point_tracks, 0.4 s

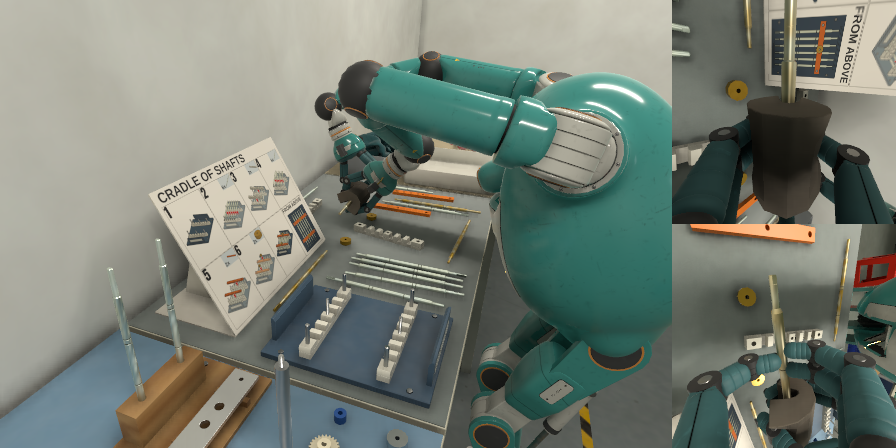R 83 -101 1201, 44 88 16, 78 -29 -55, 2, tips 0 -11 129, 12 8 130, -12 9 131. L 34 -55 1142, -66 51 55, -64 -76 -6, 14, tips 0 19 146, 12 -12 147, -12 -11 147. Base. Camera 554, 1 -90 -43
0: (346.2, 145.2, 1.182)
1: (362.1, 187.0, 1.207)
2: (369.0, 184.2, 1.195)
3: (0.000, -0.011, 0.129)
4: (0.012, 0.008, 0.130)
5: (-0.012, 0.009, 0.131)
10: (381.5, 175.2, 1.076)
11: (343.9, 196.7, 1.141)
12: (352.2, 206.7, 1.143)
13: (0.000, 0.019, 0.146)
14: (0.012, -0.012, 0.147)
15: (-0.012, -0.011, 0.147)
base: (0.000, 0.000, 0.000)

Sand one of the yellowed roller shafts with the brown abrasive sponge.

0: (347.1, 144.5, 1.181)
1: (362.3, 186.5, 1.207)
2: (368.6, 184.1, 1.195)
3: (0.000, 0.006, 0.116)
4: (0.012, -0.005, 0.122)
5: (-0.012, -0.009, 0.118)
10: (370.0, 185.8, 1.006)
11: (333.2, 211.5, 1.072)
12: (338.7, 217.7, 1.073)
13: (0.000, 0.015, 0.145)
14: (0.012, -0.009, 0.146)
15: (-0.012, -0.008, 0.146)
